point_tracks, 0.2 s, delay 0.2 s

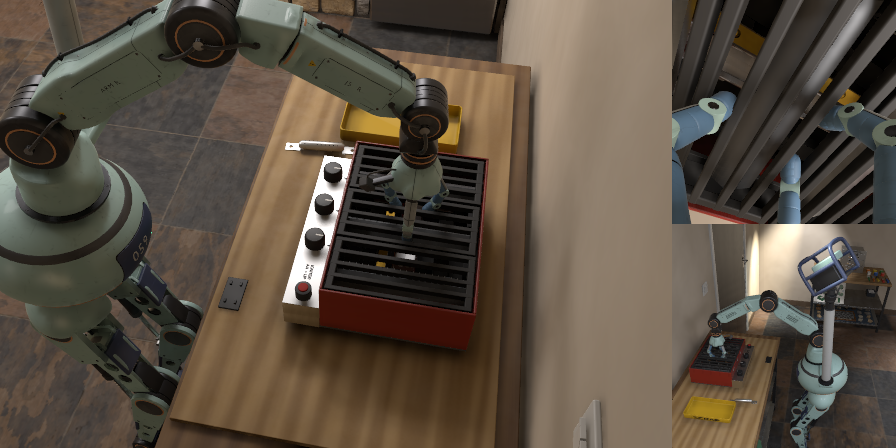R 135 -15 1273, 0 63 77, 20 -76 62, 62, tips 0 -48 147, 27 22 145, -26 22 145. Base. Camera 1954, 0 -63 -77
0: (415.8, 168.5, 1.181)
1: (406.8, 232.0, 1.248)
2: (412.8, 197.9, 1.299)
3: (0.000, -0.048, 0.147)
4: (0.027, 0.022, 0.145)
5: (-0.026, 0.022, 0.145)
base: (0.000, 0.000, 0.000)

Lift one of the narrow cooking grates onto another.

0: (416.7, 160.3, 1.149)
1: (409.1, 222.6, 1.221)
2: (411.8, 194.0, 1.263)
3: (0.000, -0.014, 0.137)
4: (0.019, -0.004, 0.137)
5: (-0.017, -0.005, 0.137)
